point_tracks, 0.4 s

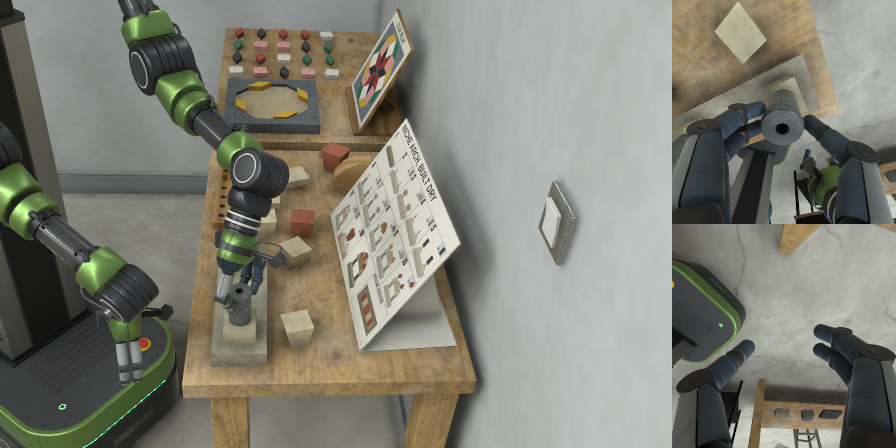R -392 259 1306, -13 83 55, 38 55 -74, 65, tips 0 -42 145, 12 40 146, -12 40 146. L -172 127 1243, -7 77 64, -44 55 -71, 40, tips 0 29 145, 12 -28 146, -12 -28 146. Base. Camera 1772, 7 -78 -62
0: (123.0, 312.9, 1.241)
1: (122.1, 346.1, 1.338)
2: (129.4, 377.6, 1.275)
3: (0.000, -0.042, 0.145)
4: (0.012, 0.040, 0.146)
5: (-0.012, 0.040, 0.146)
10: (237.2, 244.0, 1.167)
11: (229.4, 305.1, 1.222)
12: (247.3, 284.2, 1.264)
13: (0.000, 0.029, 0.145)
14: (0.012, -0.028, 0.146)
15: (-0.012, -0.028, 0.146)
base: (0.000, 0.000, 0.000)

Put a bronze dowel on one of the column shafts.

0: (123.1, 312.9, 1.241)
1: (122.1, 346.1, 1.338)
2: (129.4, 377.7, 1.275)
4: (0.012, 0.041, 0.146)
5: (-0.012, 0.041, 0.146)
10: (237.0, 244.2, 1.167)
11: (227.4, 307.4, 1.218)
12: (248.8, 282.5, 1.269)
13: (0.000, 0.034, 0.145)
14: (0.012, -0.034, 0.146)
15: (-0.012, -0.034, 0.146)
